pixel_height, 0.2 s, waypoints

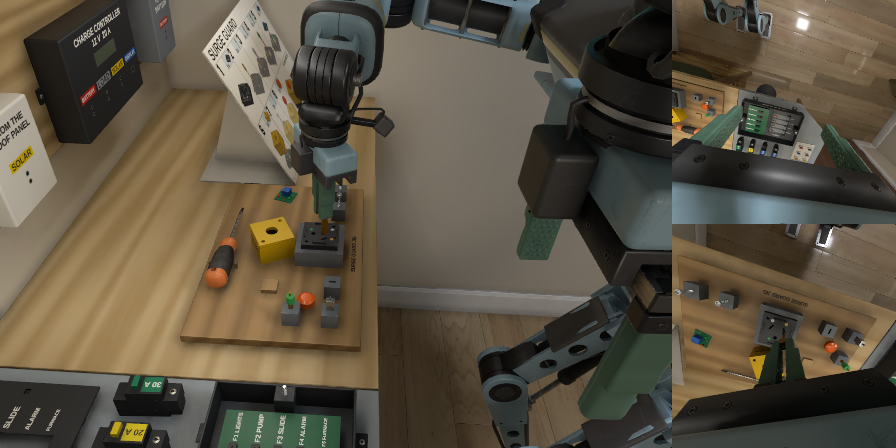R -9 463 626, -1 100 0, 45 0 -89, 7. L 143 226 209, 0 100 0, -1 0 -100, 110. Base. Camera 578, 1 62 79, 100 -2 0

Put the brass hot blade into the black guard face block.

R322208112500500500493 L565308351500500500500 B500500500
